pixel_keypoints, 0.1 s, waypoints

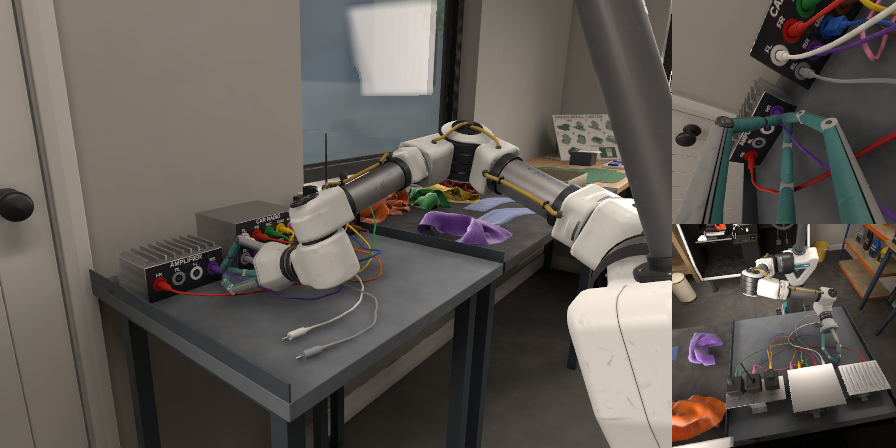R -217 95 902, -71 14 69, 24 97 5, 1, tips 0 -8 196, 4 -4 199, 5 4 198. Base. Camera 357, 0 -97 -26

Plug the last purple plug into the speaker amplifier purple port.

R422562512384556511389582512t500508499i481495493m511487493 B500500500
